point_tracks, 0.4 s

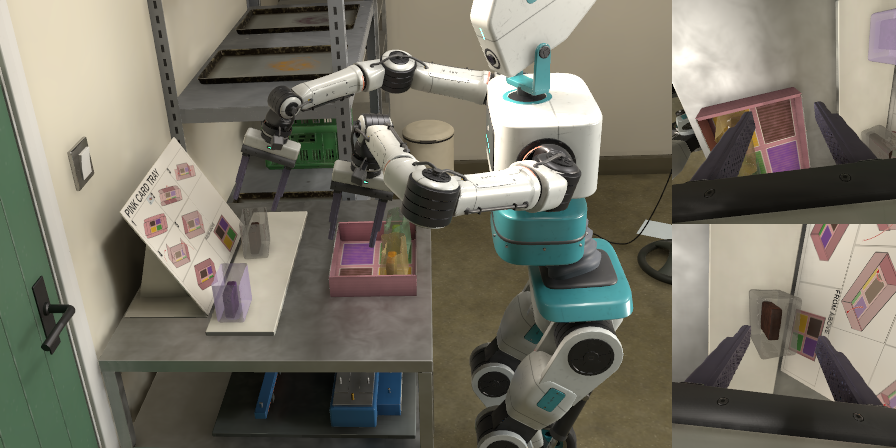R -193 -60 1985, -30 83 47, -95 -30 -7, 84. L 35 26 1762, -16 82 55, -98 -19 1, 77. Base. Camera 1003, -7 -88 -46
0: (267.8, 154.7, 1.929)
1: (275.6, 204.6, 1.989)
2: (234.2, 191.7, 1.981)
10: (360.9, 187.9, 1.696)
11: (329.0, 231.1, 1.762)
12: (373.6, 239.6, 1.761)
base: (0.000, 0.000, 0.000)

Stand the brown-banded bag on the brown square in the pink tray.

0: (265.0, 157.0, 1.930)
1: (272.2, 206.8, 1.990)
2: (231.0, 193.5, 1.982)
10: (329.9, 199.5, 1.651)
11: (295.0, 243.0, 1.712)
12: (341.9, 254.0, 1.713)
